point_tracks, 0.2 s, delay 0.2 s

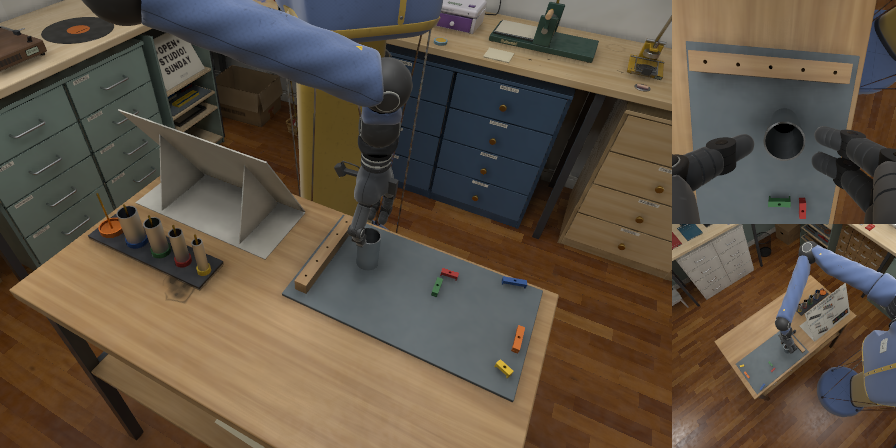R 74 10 1044, -2 72 69, 45 -61 65, 63, tips 0 -44 170, 15 42 171, -15 42 171. Base. Camera 853, 3 -72 -70
0: (372.4, 185.9, 0.961)
1: (360.2, 239.2, 1.017)
2: (375.5, 216.2, 1.071)
3: (0.000, -0.044, 0.170)
4: (0.015, 0.042, 0.171)
5: (-0.015, 0.042, 0.171)
base: (0.000, 0.000, 0.000)

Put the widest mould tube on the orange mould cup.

0: (370.3, 205.1, 0.995)
1: (358.6, 255.7, 1.051)
2: (373.5, 232.7, 1.105)
